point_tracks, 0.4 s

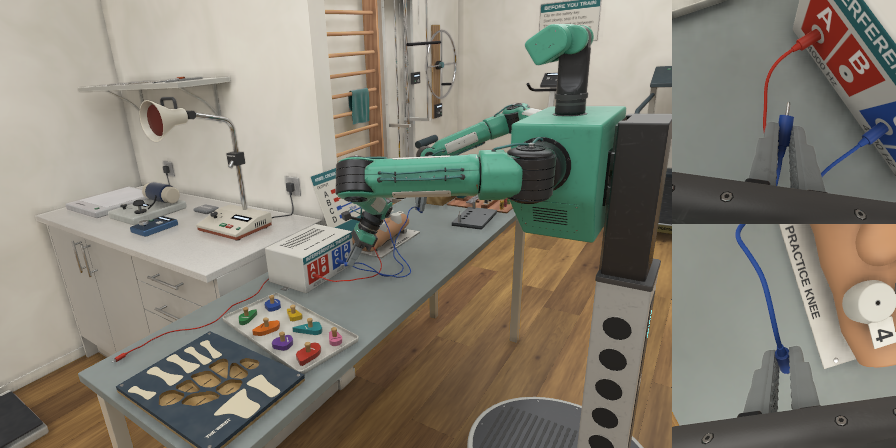R 337 -65 1895, -9 97 24, -69 -23 69, 11. L 49 125 1575, -42 87 24, -15 -32 93, 11. Base. Camera 747, -8 -94 -34
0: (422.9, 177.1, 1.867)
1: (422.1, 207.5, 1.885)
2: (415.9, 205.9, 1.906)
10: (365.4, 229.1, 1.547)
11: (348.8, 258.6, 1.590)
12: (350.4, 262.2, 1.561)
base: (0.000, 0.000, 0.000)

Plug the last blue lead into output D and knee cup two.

0: (416.0, 169.2, 1.910)
1: (408.3, 197.9, 1.907)
2: (404.5, 196.9, 1.922)
10: (368.2, 219.8, 1.577)
11: (352.9, 247.5, 1.631)
12: (352.3, 249.8, 1.613)
